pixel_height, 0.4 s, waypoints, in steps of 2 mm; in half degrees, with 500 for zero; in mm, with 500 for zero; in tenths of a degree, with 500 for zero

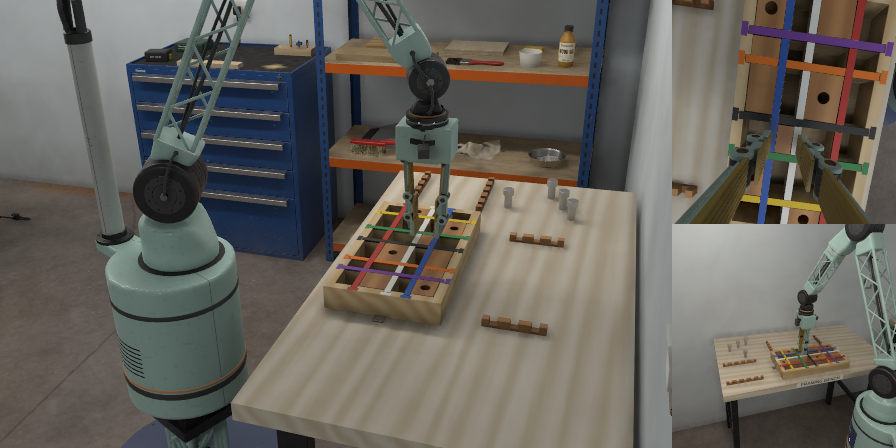R 173 752 1532, 0 100 0, -94 0 34, 41. Base. Camera 1682, -2 44 90, 100 4 0

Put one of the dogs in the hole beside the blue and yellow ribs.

R443202478500500500499 B500500500
